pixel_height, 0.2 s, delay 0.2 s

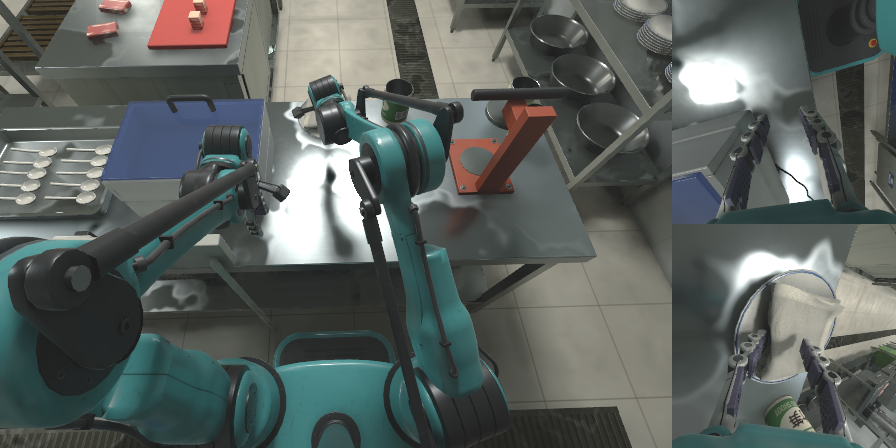R -25 753 767, 0 85 53, 1 -53 85, 52. L -182 677 367, -1 100 0, -3 0 -100, 47. Camera 798, 0 88 47, 100 0 0

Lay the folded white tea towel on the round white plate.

R326106105491500500504 L258219121
